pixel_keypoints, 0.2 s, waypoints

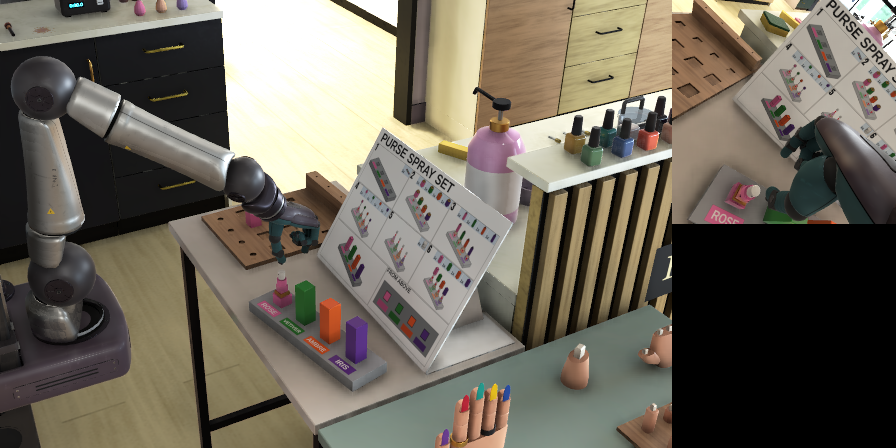R -82 54 1654, 0 85 53, 77 -34 54, 25, tips 15 19 124, 15 75 125, 7 44 74, -10 41 63, -21 39 58. Base. Camera 1033, 1 -86 -51

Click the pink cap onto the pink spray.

R445437536437522534457509535t500500500i500500500m500500500r500500501l500500501 B500500500
